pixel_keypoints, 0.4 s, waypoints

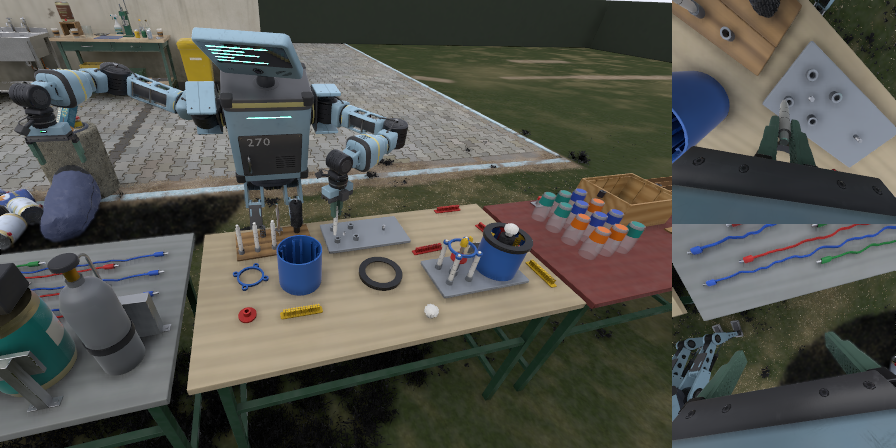R -936 -221 1076, -4 80 59, -97 10 -21, 110. L 1 -41 1177, -5 80 60, 76 -36 54, 15. Base. Camera 833, 4 -80 -59

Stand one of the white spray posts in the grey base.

R210351500 L503445506504484503500487508
